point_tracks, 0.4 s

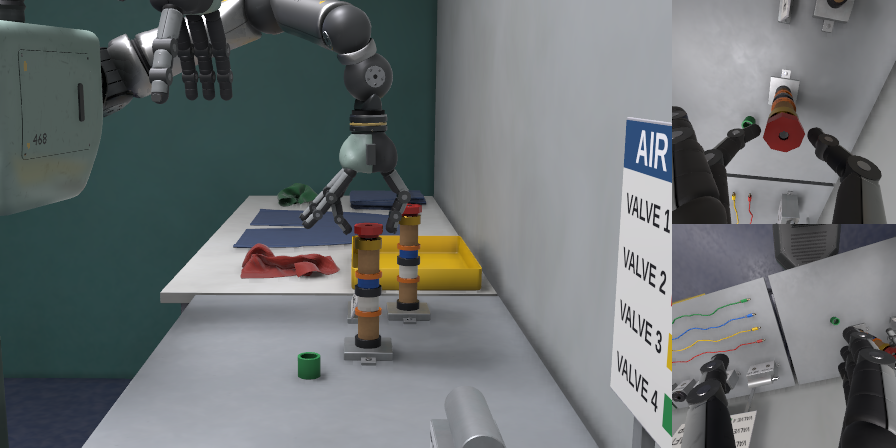R -175 -159 939, 0 98 18, 20 -17 96, 126, tips 0 -75 145, 23 74 147, 0 74 147, -23 74 147. L 53 -1 1293, 1 98 17, 100 -2 4, 54, tips 0 37 145, 23 -103 129, 0 -35 147, -23 -98 133. Base. Camera 445, 0 -98 -18
0: (181.9, -19.3, 0.918)
1: (159.5, 87.7, 0.869)
2: (207.7, 86.4, 1.009)
3: (0.000, -0.075, 0.145)
4: (0.023, 0.074, 0.147)
5: (0.000, 0.074, 0.147)
6: (-0.023, 0.074, 0.147)
10: (367.4, 148.3, 1.272)
11: (390.5, 222.3, 1.295)
12: (344.8, 223.1, 1.292)
13: (0.000, 0.037, 0.145)
14: (0.023, -0.103, 0.129)
15: (0.000, -0.035, 0.147)
16: (-0.023, -0.098, 0.133)
base: (0.000, 0.000, 0.000)

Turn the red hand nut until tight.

0: (181.8, -19.3, 0.917)
1: (159.4, 87.6, 0.868)
2: (207.7, 86.4, 1.009)
10: (367.6, 148.8, 1.273)
11: (381.2, 220.1, 1.322)
12: (352.9, 226.3, 1.266)
14: (0.023, -0.102, 0.130)
16: (-0.023, -0.102, 0.129)
